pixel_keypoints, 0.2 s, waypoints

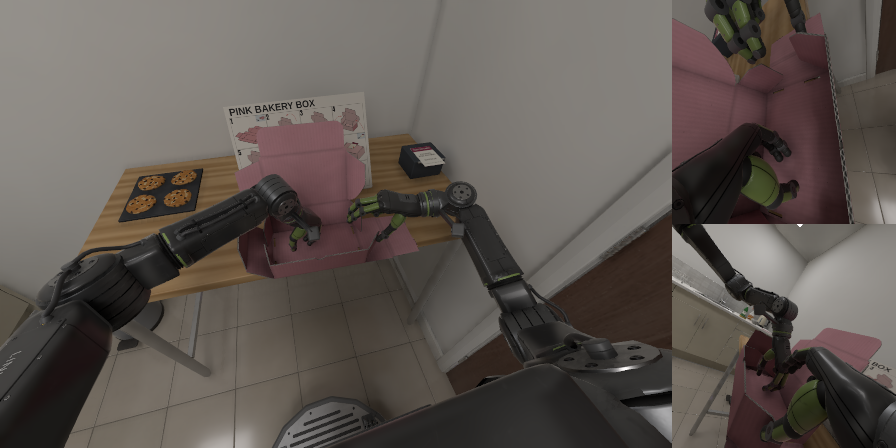R 75 9 620, -65 56 51, -76 -51 -40, 85, tips 15 -4 124, 23 96 125, 6 96 125, -10 41 66, -22 39 60. L -94 53 678, -29 69 66, -66 35 -66, 34, tips 15 -22 124, 24 -71 126, 6 -71 125, -10 -40 66, -21 -39 59. Base. Head -17 48. Camera 1422, 0 -67 -74

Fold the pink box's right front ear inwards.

R571465497545522496518491507t499503501m500500500l500500500 L476484512456538502474523515t500500500i503475500m500500500r500499499l500500500 B500500500
